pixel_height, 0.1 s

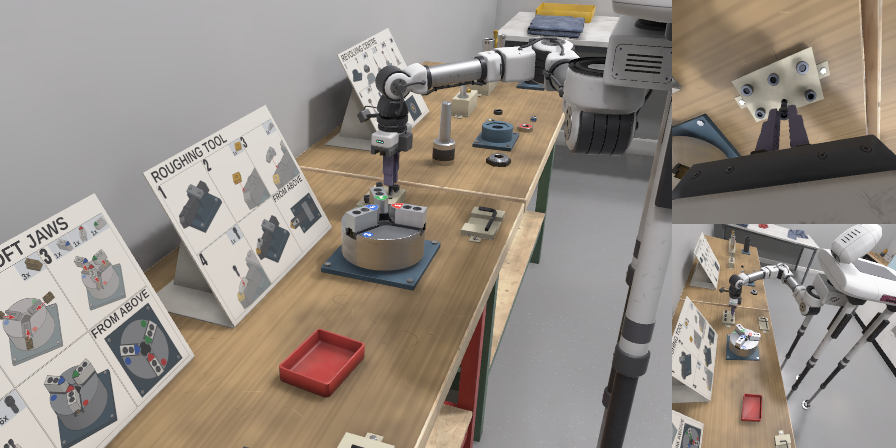R 121 617 1518, 0 100 0, 52 0 86, 13. Base. Camera 688, 0 43 90, 100 1 0

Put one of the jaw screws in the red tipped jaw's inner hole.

R391172096500498500487 B500500500
